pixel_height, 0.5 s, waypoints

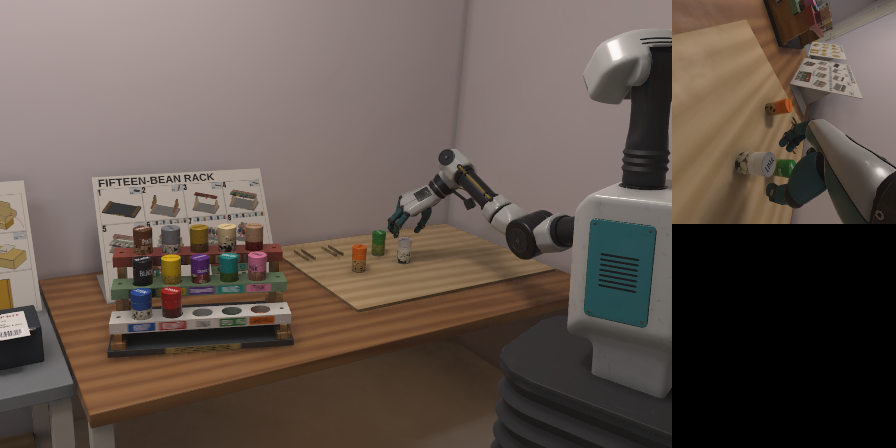R 215 508 1697, -21 88 43, -90 0 -44, 56, tips 15 11 124, 24 82 125, 7 82 125, -10 40 66, -21 39 60. Base. Camera 612, 1 28 96, 100 -4 0

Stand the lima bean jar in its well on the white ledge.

R404242067500500500488t500507500i500493500m500493500r500500500l500500500 B500500500
